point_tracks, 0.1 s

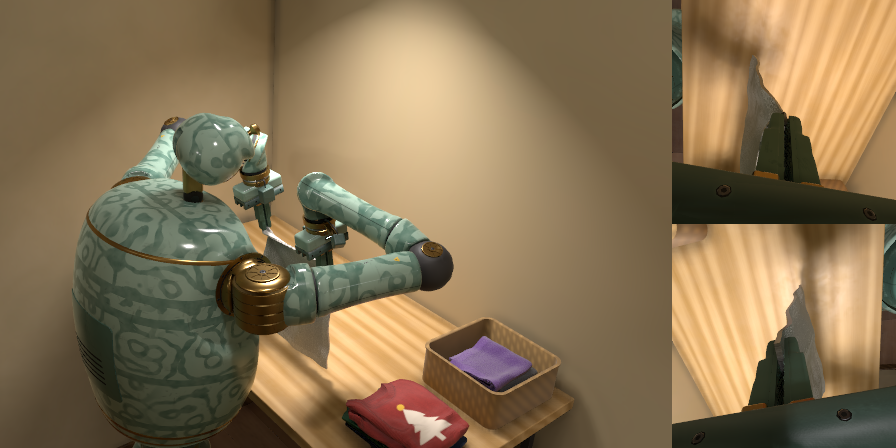R -22 109 1565, 9 84 53, -75 40 -52, 3. L -173 -1 1725, 11 84 54, 76 -42 49, 3. Base. Camera 1041, 6 -91 -42
0: (319.5, 226.9, 1.501)
1: (328.9, 270.4, 1.571)
2: (320.8, 275.1, 1.558)
10: (255.6, 179.5, 1.660)
11: (267.7, 220.5, 1.731)
12: (259.9, 224.5, 1.719)
base: (0.000, 0.000, 0.000)

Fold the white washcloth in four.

0: (321.6, 234.2, 1.513)
1: (330.2, 277.4, 1.582)
2: (323.4, 281.5, 1.571)
10: (258.1, 185.4, 1.673)
11: (269.4, 226.2, 1.743)
12: (262.7, 229.6, 1.733)
